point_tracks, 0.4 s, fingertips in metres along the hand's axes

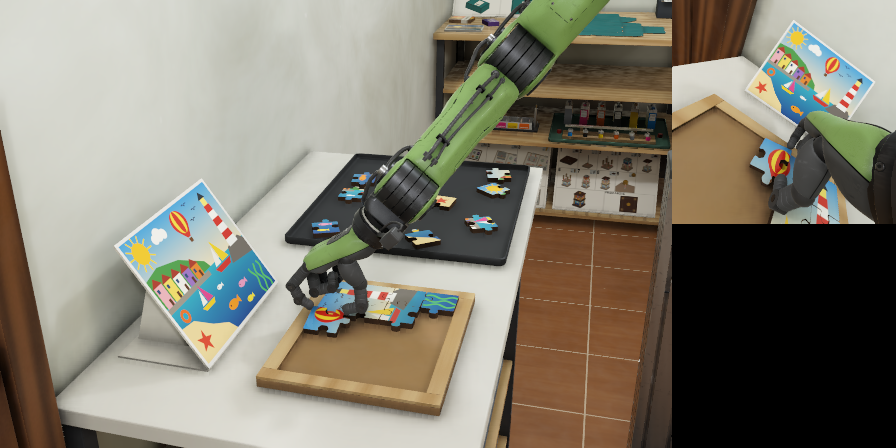R -10 131 1177, -1 93 38, -96 -11 24, 27, tips 16 19 107, 16 77 108, 6 45 62, -10 43 56. Base. Camera 623, -3 -91 -40
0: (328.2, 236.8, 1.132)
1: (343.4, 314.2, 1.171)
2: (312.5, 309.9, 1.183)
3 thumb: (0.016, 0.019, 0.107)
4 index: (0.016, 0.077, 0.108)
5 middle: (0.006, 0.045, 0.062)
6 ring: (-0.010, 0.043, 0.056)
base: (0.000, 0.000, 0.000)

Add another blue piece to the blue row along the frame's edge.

0: (327.9, 239.0, 1.134)
1: (338.2, 315.5, 1.175)
2: (317.0, 312.5, 1.183)
3 thumb: (0.016, 0.027, 0.104)
4 index: (0.017, 0.067, 0.105)
